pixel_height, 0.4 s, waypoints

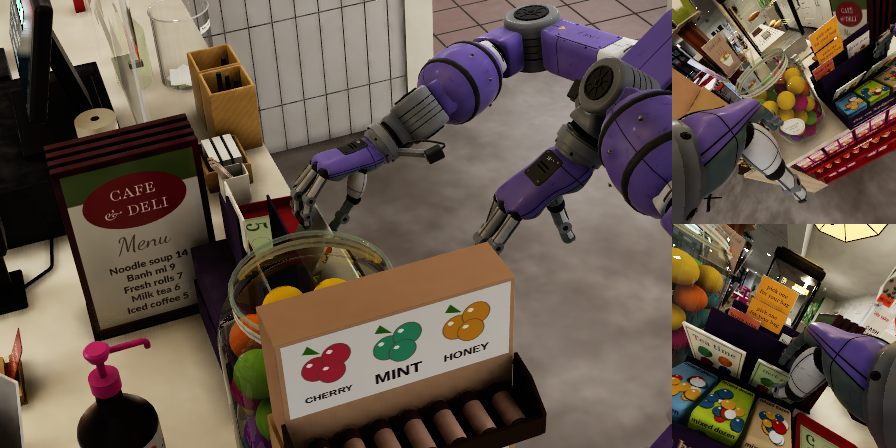R -93 949 1294, -41 85 -33, -81 -50 -29, 31, tips 15 24 124, 21 70 125, 4 70 125, -12 70 122. L 171 815 1033, 0 100 0, 94 0 33, 96, tips 15 12 123, 21 -106 124, 4 -106 125, -13 -107 122. Camera 1123, -4 59 80, 100 7 0

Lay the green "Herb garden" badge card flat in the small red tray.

R320220174500500500483t500508500i500491500m500491500r500491500 L523246308
